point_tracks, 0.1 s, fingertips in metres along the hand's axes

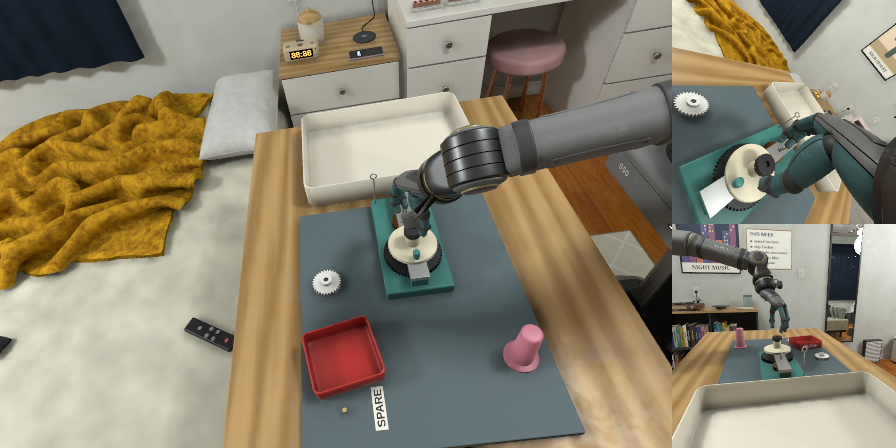R 121 -11 654, 14 65 75, -42 -64 64, 51, tips 13 7 104, 20 68 105, 5 71 105. Base. Camera 634, -14 -65 -75
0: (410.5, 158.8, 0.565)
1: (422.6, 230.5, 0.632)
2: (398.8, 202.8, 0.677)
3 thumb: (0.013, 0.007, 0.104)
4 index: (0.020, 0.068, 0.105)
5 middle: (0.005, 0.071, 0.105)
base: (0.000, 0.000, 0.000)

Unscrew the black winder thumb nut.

0: (411.2, 160.1, 0.566)
1: (413.4, 232.3, 0.634)
2: (408.3, 202.9, 0.676)
3 thumb: (0.013, 0.012, 0.104)
4 index: (0.020, 0.066, 0.105)
5 middle: (0.005, 0.066, 0.105)
